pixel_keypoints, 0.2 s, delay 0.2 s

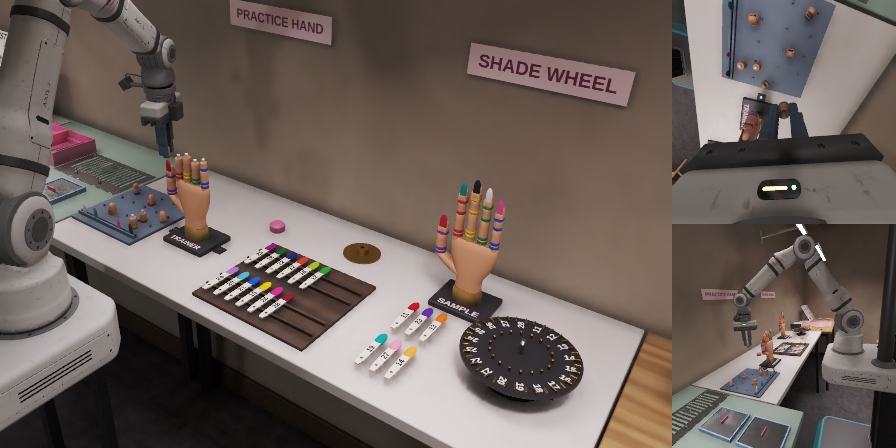R -395 -175 1478, -3 87 49, 24 -47 85, 15. Base. Camera 1558, 4 -87 -49

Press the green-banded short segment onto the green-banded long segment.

R342284422344367429351363420 B500500500
